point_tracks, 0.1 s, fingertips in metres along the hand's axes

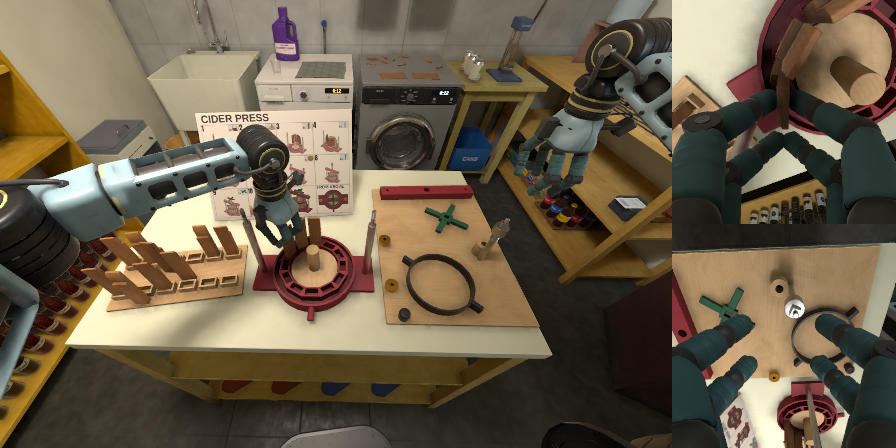R 397 -88 515, -1 68 74, -4 73 -68, 45, tips 19 -30 131, 19 30 131, -19 30 131, -19 -30 131. L -122 28 586, -2 66 75, 86 40 -33, 4, tips 19 10 131, 19 -11 131, -19 -6 130, -19 6 130. Base. Head -6 48. Camera 1425, 0 -67 -74
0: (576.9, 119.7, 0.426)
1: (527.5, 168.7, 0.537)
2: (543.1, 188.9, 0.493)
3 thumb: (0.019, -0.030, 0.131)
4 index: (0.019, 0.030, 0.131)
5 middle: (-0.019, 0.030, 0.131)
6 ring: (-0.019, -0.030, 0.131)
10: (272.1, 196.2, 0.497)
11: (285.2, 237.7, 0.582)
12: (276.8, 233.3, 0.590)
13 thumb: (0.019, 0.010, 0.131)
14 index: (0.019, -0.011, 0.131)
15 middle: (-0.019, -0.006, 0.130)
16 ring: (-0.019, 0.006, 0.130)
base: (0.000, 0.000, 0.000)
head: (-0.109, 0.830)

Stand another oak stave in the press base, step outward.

0: (576.5, 119.7, 0.427)
1: (527.2, 168.7, 0.537)
2: (542.8, 188.8, 0.493)
3 thumb: (0.019, -0.031, 0.131)
10: (272.1, 196.3, 0.497)
11: (286.6, 238.5, 0.582)
12: (275.4, 232.6, 0.592)
13 thumb: (0.019, 0.015, 0.131)
14 index: (0.019, -0.016, 0.131)
15 middle: (-0.019, -0.011, 0.130)
16 ring: (-0.019, 0.011, 0.130)
